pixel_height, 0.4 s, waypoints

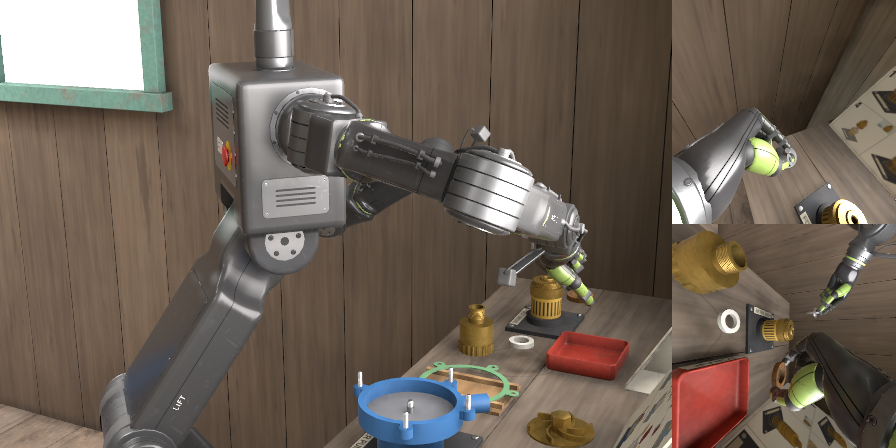R 389 542 1487, 60 77 19, -27 -2 96, 23, tips 15 20 124, 14 73 125, 6 44 68, -10 41 61, -21 40 55. L 361 493 1746, 56 69 -46, -64 0 -77, 0, tips 15 -35 125, 16 -56 126, 6 -45 63, -10 -43 56, -22 -42 51. Base. Camera 641, -1 27 96, 100 2 0

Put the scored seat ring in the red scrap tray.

R596327060499507500485t499505500i501494500m500500500r500500501l500500500 L531222149500500500499t502483495i503519493m500500500r500500500l500500500 B500500500
